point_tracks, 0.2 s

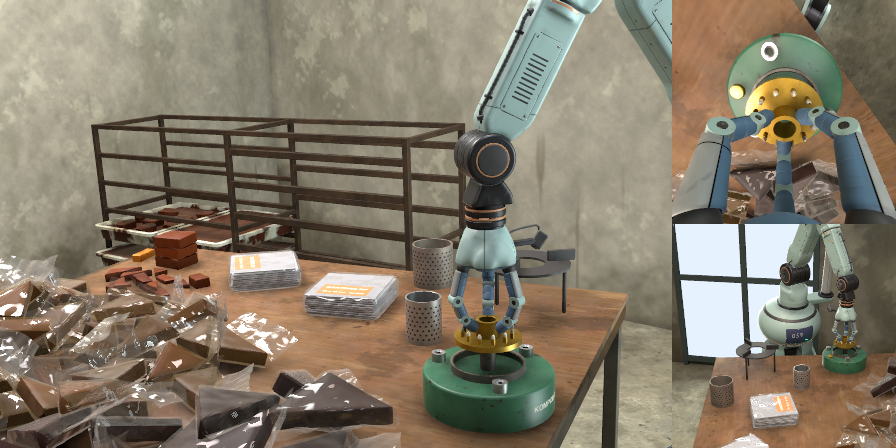R 229 146 1204, 6 97 23, -23 24 -94, 28, tips 0 -21 146, 20 11 146, -19 11 146. Base. Camera 575, -5 -97 -24
0: (484.9, 243.2, 1.176)
1: (487.1, 313.9, 1.227)
2: (485.5, 325.3, 1.181)
3: (0.000, -0.021, 0.146)
4: (0.020, 0.011, 0.146)
5: (-0.019, 0.011, 0.146)
base: (0.000, 0.000, 0.000)

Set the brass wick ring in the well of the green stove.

0: (484.5, 248.5, 1.177)
1: (486.6, 320.7, 1.220)
2: (485.4, 328.8, 1.188)
3: (0.000, -0.002, 0.136)
4: (-0.006, -0.004, 0.131)
5: (0.005, -0.003, 0.131)
